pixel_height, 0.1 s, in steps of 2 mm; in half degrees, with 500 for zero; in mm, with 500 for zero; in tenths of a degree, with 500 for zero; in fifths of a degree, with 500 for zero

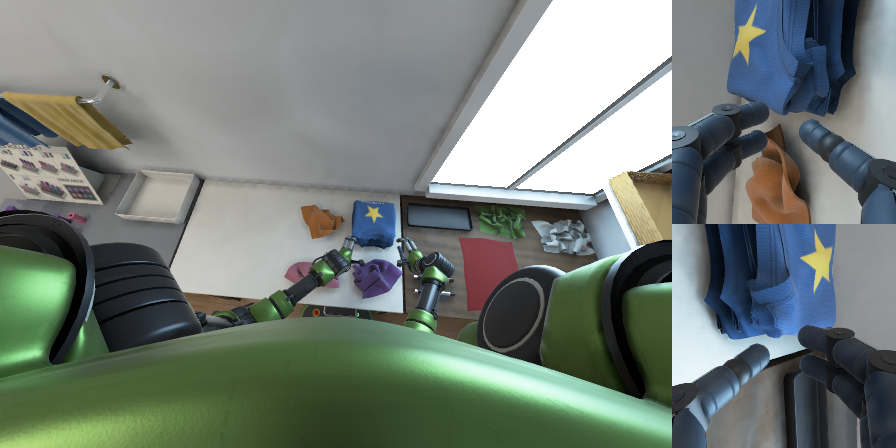R 280 924 312, -28 55 79, 2 -82 57, 20, tips 0 -19 145, 12 18 147, -12 18 147. L 69 925 317, 34 54 77, -3 82 -57, 21, tips 0 20 146, 12 -19 147, -12 -19 146. Base. Head 3 66. Camera 1820, 0 91 41, 100 0 0

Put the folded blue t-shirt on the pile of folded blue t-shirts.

R400244448500500500499t500500500i500500500m500500500 L351243448500500500501t500500500i500500500m500499501 B500500500
